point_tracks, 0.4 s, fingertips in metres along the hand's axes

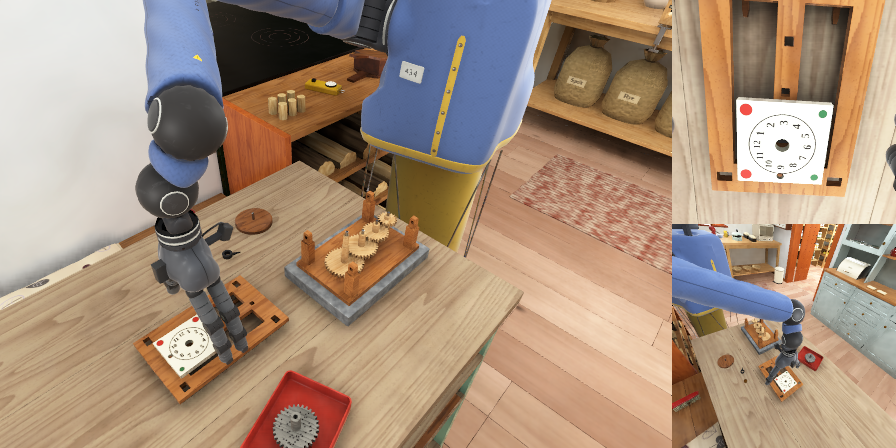R -230 154 733, -4 76 65, 72 47 -51, 152, tips 0 -92 177, 15 90 178, -15 91 178. Base. Camera 687, 4 -76 -65
0: (187.1, 264.4, 0.655)
1: (173.1, 285.9, 0.776)
2: (230.4, 344.4, 0.689)
3 thumb: (0.000, -0.092, 0.177)
4 index: (0.015, 0.090, 0.178)
5 middle: (-0.015, 0.091, 0.178)
base: (0.000, 0.000, 0.000)

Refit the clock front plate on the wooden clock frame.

0: (192.5, 284.8, 0.684)
1: (178.2, 302.5, 0.806)
2: (233.7, 360.6, 0.719)
3 thumb: (0.000, -0.090, 0.177)
4 index: (0.015, 0.088, 0.178)
5 middle: (-0.015, 0.088, 0.178)
